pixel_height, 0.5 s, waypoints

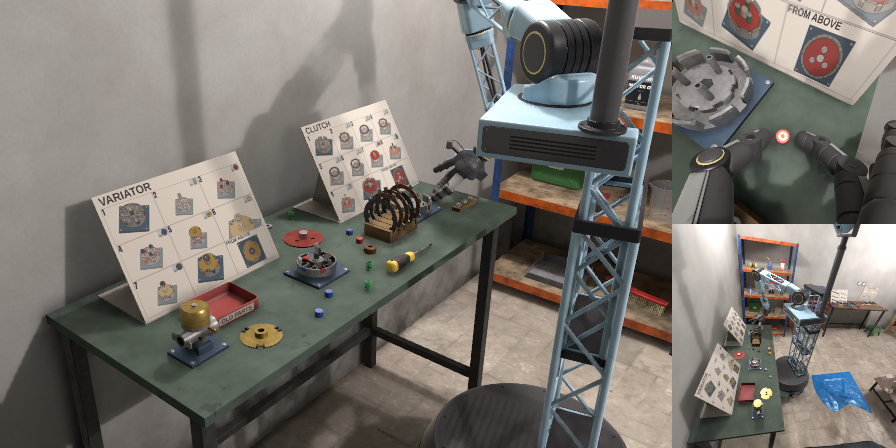R 327 809 2010, -65 74 13, 19 0 98, 31, tips 0 -28 176, 30 125 157, 0 26 178, -30 124 157. Camera 832, 0 42 91, 100 0 0

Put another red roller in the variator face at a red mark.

R437191023500500500471t500511500i500500500m500489500r500500501
